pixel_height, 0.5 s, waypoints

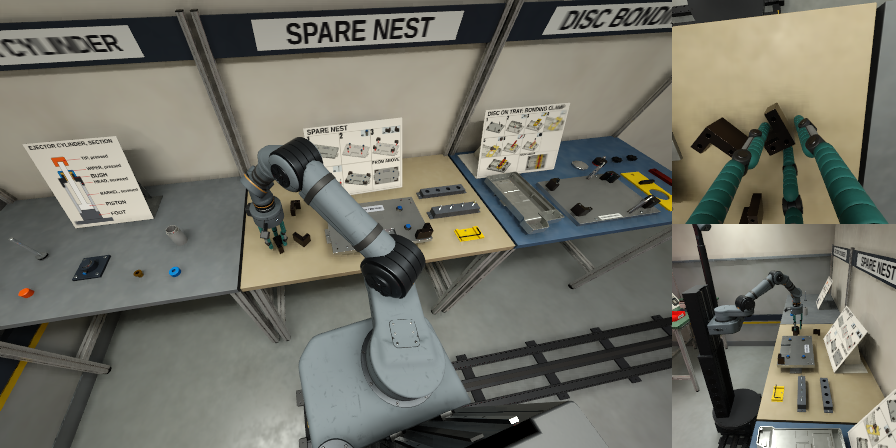R -224 762 521, 0 100 0, -69 0 -73, 45. Base. Head -17 52. Camera 786, 0 78 62, 100 0 0

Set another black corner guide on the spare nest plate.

R276240025501500500460 B500500500
